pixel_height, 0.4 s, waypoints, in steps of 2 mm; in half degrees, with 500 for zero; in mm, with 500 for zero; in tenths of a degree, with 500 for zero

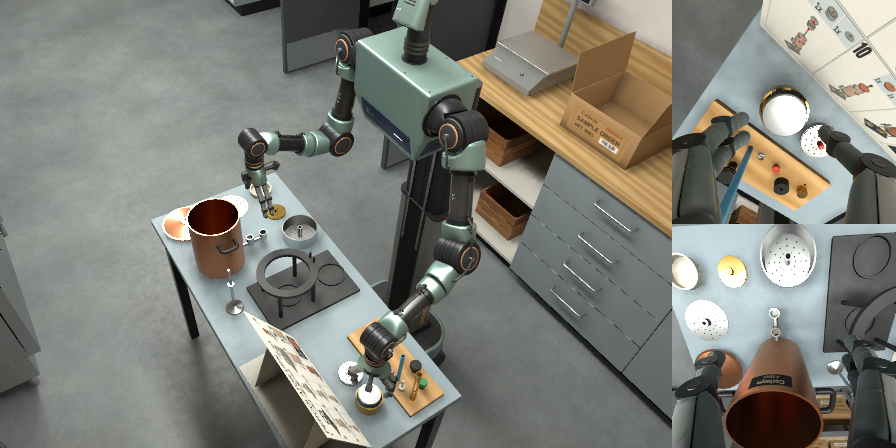R -214 1329 1358, 0 100 0, 54 0 -84, 126, tips 0 -75 146, 12 74 147, -12 74 147. L 147 1477 774, 0 100 0, -95 0 30, 76, tips 0 47 146, 12 -46 147, -12 -46 147. Base. Camera 2363, 2 73 69, 100 -3 0

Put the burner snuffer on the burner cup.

R260198502500500500483t500512500i500488500m500488500 L368377453502524504501t500500500i500500500m500500500 B500500500
